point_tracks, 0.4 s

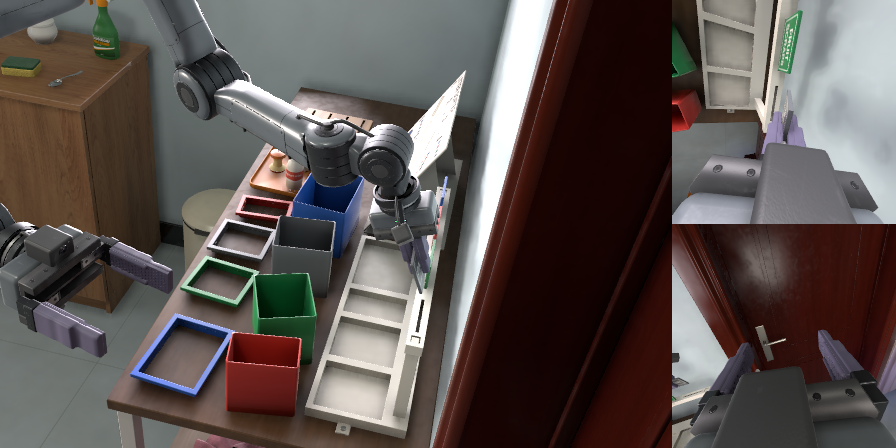R -206 83 719, 89 35 -28, -43 51 -74, 94. L 131 61 1141, 29 76 58, 94 -10 -33, 9. Base. Camera 1797, 9 -80 -59
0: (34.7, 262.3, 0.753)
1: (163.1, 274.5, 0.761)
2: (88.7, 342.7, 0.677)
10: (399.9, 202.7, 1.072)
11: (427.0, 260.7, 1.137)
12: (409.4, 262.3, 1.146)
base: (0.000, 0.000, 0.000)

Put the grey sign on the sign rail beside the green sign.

0: (34.6, 262.3, 0.753)
1: (163.1, 274.5, 0.761)
2: (88.8, 342.6, 0.676)
10: (396.9, 236.0, 1.095)
11: (421.4, 291.1, 1.162)
12: (409.3, 292.0, 1.169)
